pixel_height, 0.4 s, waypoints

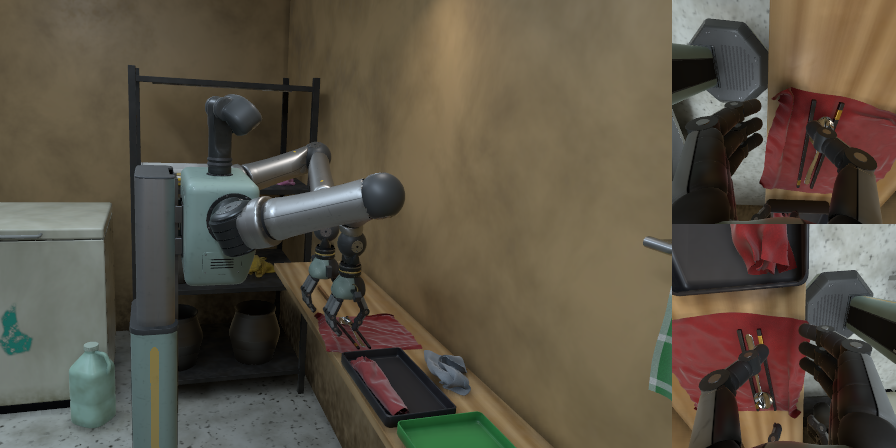R 64 619 1442, -1 100 0, -95 -1 -31, 34, tips 0 -27 145, 23 25 147, 0 25 147, -23 25 147. L -3 630 1626, 1 100 0, 95 0 30, 51, tips 0 35 145, 23 -34 147, 0 -33 146, -23 -33 146. Base. Camera 691, 1 23 97, 100 -6 0

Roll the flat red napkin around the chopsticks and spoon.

R342332051500500500501t500500500i500500500m500500500r500500500 L321307047500500500488t500491499i500506500m500505500r500505500 B500500500
